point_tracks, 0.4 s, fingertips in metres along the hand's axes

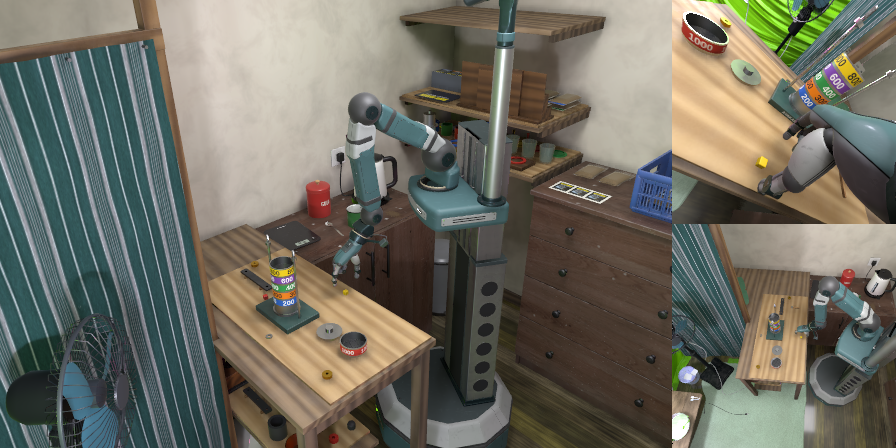R 32 185 1895, 3 86 50, -86 27 -43, 48, tips 15 3 124, 15 89 126, 6 43 74. Base. Camera 1116, -5 -88 -46
0: (344.0, 247.9, 1.834)
1: (353.2, 274.8, 1.909)
2: (335.9, 281.1, 1.880)
3 thumb: (0.015, 0.003, 0.124)
4 index: (0.015, 0.089, 0.126)
5 middle: (0.006, 0.043, 0.074)
base: (0.000, 0.000, 0.000)

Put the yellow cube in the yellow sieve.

0: (343.9, 251.8, 1.842)
1: (350.1, 279.5, 1.911)
2: (338.9, 283.6, 1.893)
3 thumb: (0.015, 0.020, 0.125)
4 index: (0.015, 0.072, 0.125)
